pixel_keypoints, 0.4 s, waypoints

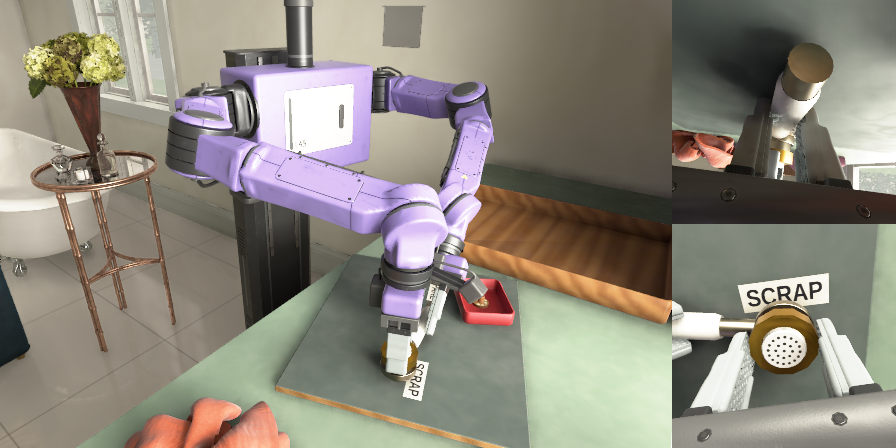R 93 183 639, -1 90 43, -26 42 -87, 53. L 140 166 729, -32 92 -22, 88 21 -42, 23. Base. Camera 497, 1 -90 -43

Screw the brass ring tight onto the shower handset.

R568583501582681464542693540 L602546500593652503572643498
